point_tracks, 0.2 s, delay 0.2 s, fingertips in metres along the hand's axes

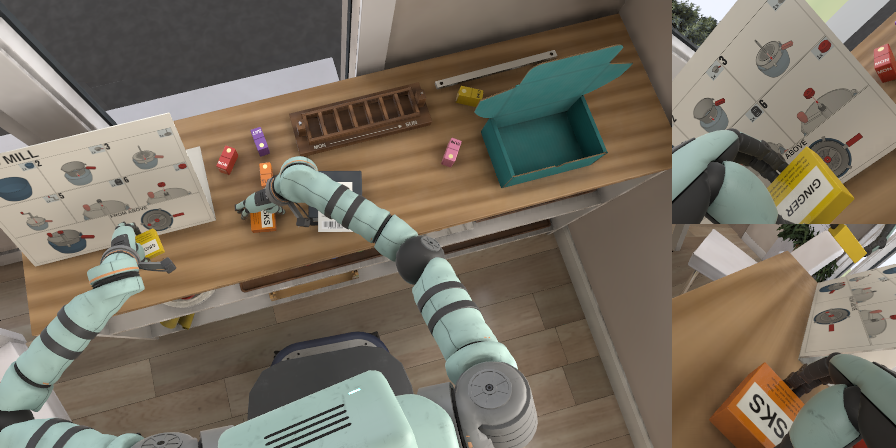R -170 -25 1195, -1 24 97, -100 9 -3, 77, tips 13 -5 105, 18 84 106, 3 84 105. L -395 47 1044, -1 24 97, 45 87 -21, 48, tips 13 -8 105, 18 -68 105, 4 -69 106. Base. Camera 1172, 0 -24 -97
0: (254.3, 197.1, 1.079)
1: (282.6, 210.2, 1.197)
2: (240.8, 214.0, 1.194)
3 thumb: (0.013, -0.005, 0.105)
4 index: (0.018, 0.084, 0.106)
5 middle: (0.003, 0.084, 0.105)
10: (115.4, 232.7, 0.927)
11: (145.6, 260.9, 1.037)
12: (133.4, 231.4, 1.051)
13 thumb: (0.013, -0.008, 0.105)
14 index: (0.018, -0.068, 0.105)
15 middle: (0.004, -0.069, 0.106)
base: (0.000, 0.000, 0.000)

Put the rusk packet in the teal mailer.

0: (254.3, 197.1, 1.079)
1: (277.0, 210.7, 1.196)
2: (246.6, 213.4, 1.194)
3 thumb: (0.013, 0.009, 0.105)
4 index: (0.018, 0.070, 0.106)
5 middle: (0.003, 0.071, 0.105)
10: (115.3, 232.7, 0.927)
11: (144.2, 257.6, 1.038)
12: (134.6, 234.5, 1.050)
13 thumb: (0.013, -0.016, 0.105)
14 index: (0.018, -0.064, 0.105)
15 middle: (0.004, -0.065, 0.105)
